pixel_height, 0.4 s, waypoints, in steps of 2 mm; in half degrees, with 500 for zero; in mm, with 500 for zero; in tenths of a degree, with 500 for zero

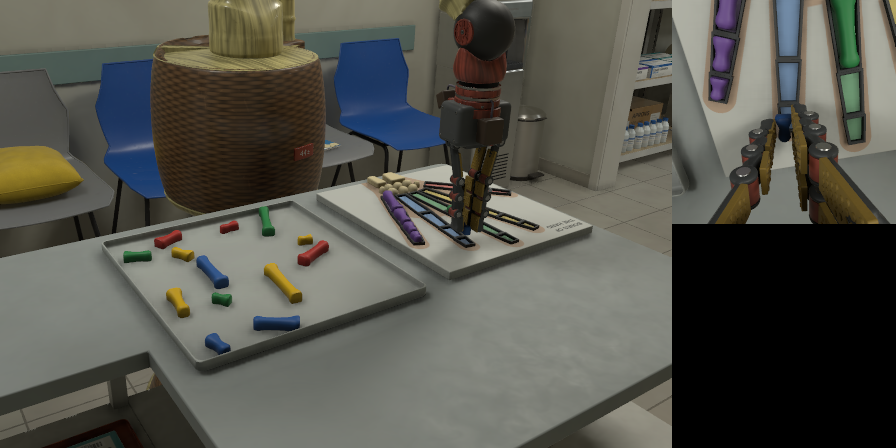R 206 407 959, 0 100 0, 90 0 43, 14. Base. Camera 1289, 1 40 91, 100 -2 0

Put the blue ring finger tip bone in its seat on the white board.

R466216440500505500486 B500500500
